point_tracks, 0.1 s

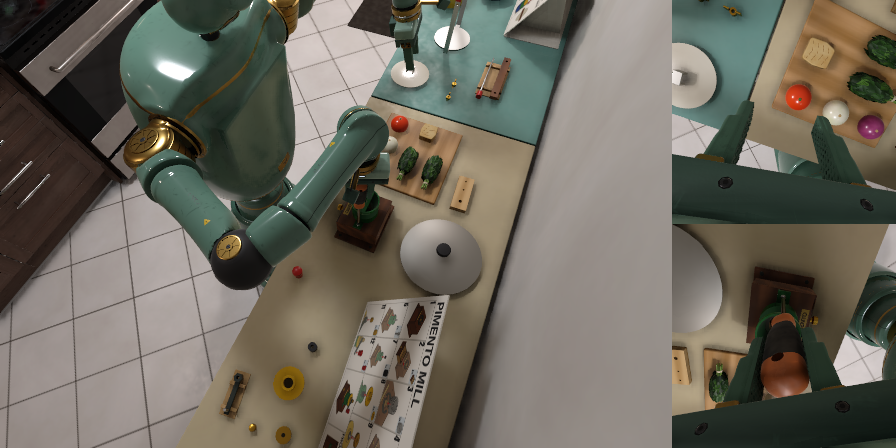R 52 -69 813, 3 42 91, -100 0 4, 32. L 206 -449 987, 27 47 84, -27 87 -40, 55. Base. Camera 940, -5 -43 -90
0: (360.0, 160.9, 0.704)
1: (370.3, 191.8, 0.812)
2: (346.7, 191.8, 0.814)
10: (406.5, 14.0, 0.886)
11: (408.7, 66.1, 0.972)
12: (413.9, 46.9, 1.002)
base: (0.000, 0.000, 0.000)

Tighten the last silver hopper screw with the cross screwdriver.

0: (359.2, 162.3, 0.706)
1: (367.2, 195.6, 0.811)
2: (349.3, 189.3, 0.819)
10: (406.6, 14.1, 0.886)
11: (408.7, 66.2, 0.972)
12: (413.9, 47.0, 1.002)
